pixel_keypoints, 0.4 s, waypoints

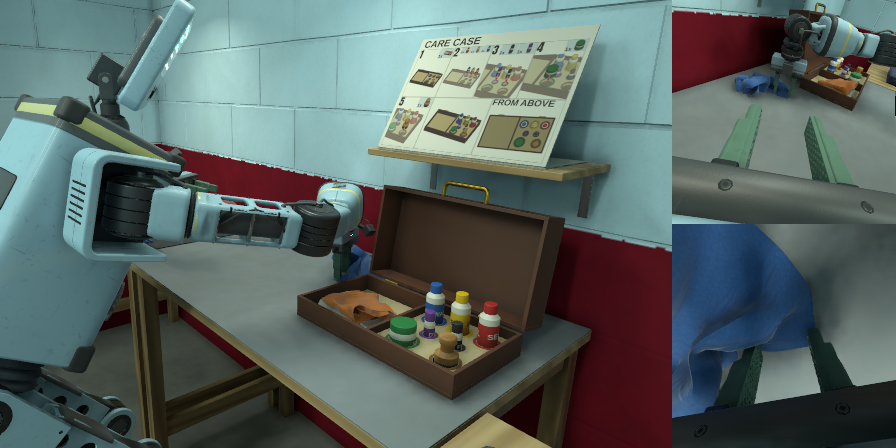R 16 129 1322, -3 97 25, -43 22 -88, 43. L -379 -102 1431, 93 24 -28, -33 24 -91, 41. Base. Camera 477, 3 -97 -25

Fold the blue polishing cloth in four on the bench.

R506510501508568498501577504 L339435500 B500500500
